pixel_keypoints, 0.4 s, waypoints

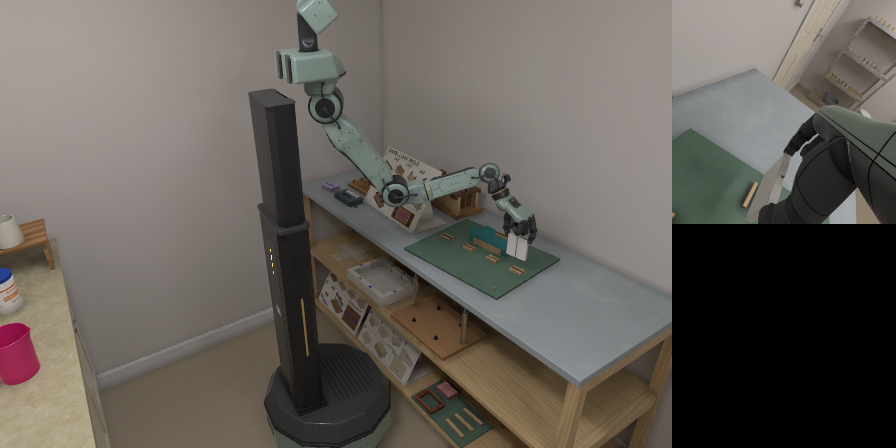R 675 43 1817, 14 85 51, 62 33 -71, 49, tips 19 9 149, 19 101 150, 8 54 76, -14 51 67. Base. Camera 1080, -5 -88 -47

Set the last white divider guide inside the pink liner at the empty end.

R661427554653466548666470560t501517499i501483499m500500500r500499501 B500500500
